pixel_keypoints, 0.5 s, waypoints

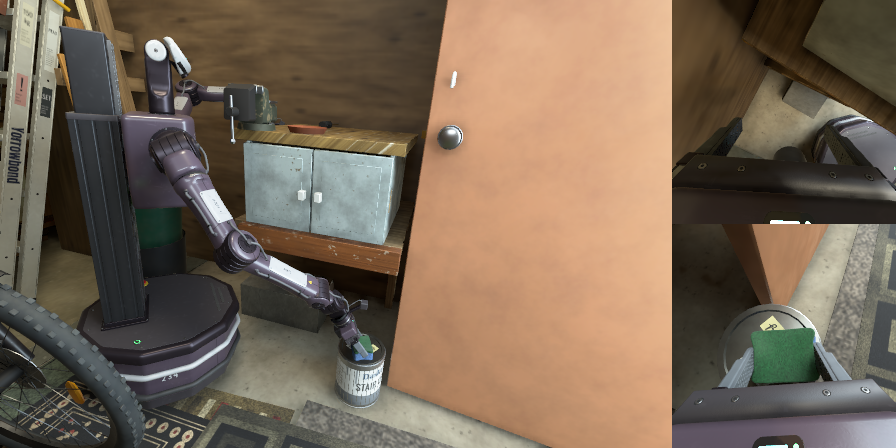R 87 414 1089, 50 79 36, 13 35 -93, 75. L -325 -325 1527, 9 93 35, 14 34 -93, 110. Camera 982, 7 -94 -34

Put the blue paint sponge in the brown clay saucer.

R505632539520654532524679543 L428360500431401500433395500
